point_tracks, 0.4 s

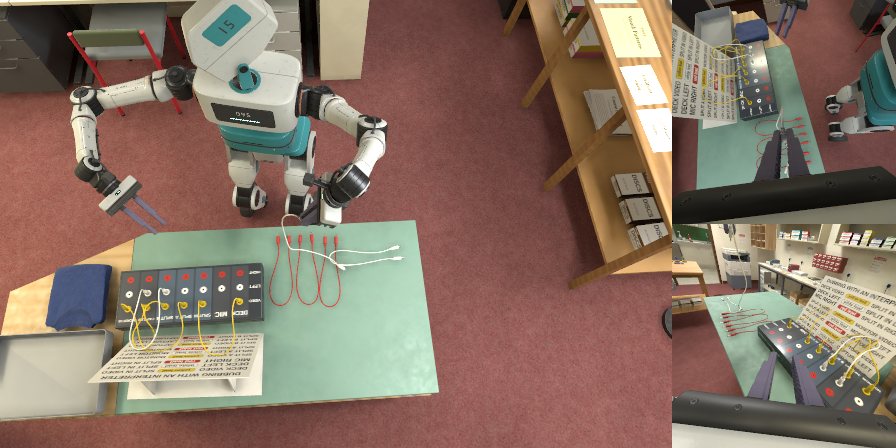R -559 8 1389, 70 67 27, -59 74 -31, 28. L -85 -14 1220, -48 32 82, 1 -93 37, 11. Base. Camera 1507, 2 -37 -93
0: (125.7, 199.7, 1.357)
1: (162.6, 220.0, 1.397)
2: (151.7, 231.3, 1.382)
10: (324.4, 202.4, 1.122)
11: (304.6, 212.9, 1.225)
12: (304.2, 223.2, 1.214)
base: (0.000, 0.000, 0.000)

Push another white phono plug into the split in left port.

0: (147.9, 198.9, 1.354)
1: (188.1, 211.7, 1.405)
2: (177.3, 228.2, 1.383)
10: (313.9, 179.6, 1.061)
11: (284.3, 196.5, 1.143)
12: (285.2, 203.5, 1.135)
